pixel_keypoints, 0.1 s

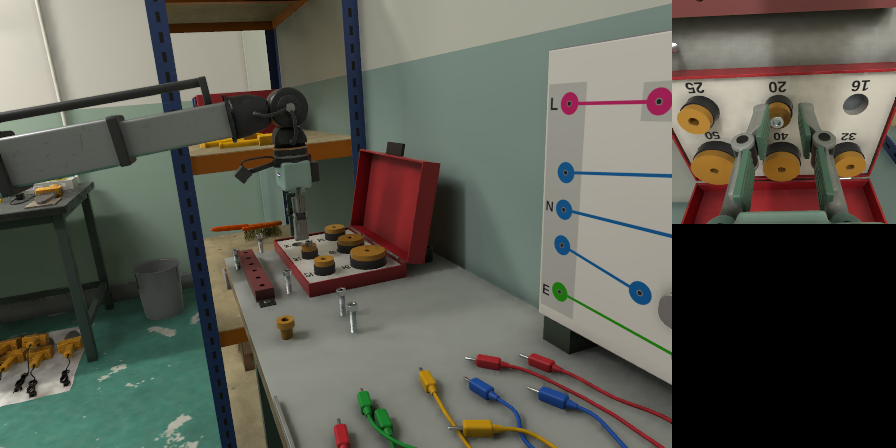R -72 11 880, 8 96 26, -32 -23 92, 26. Camera 310, -8 -96 -26

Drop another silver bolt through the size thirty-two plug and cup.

R420415505
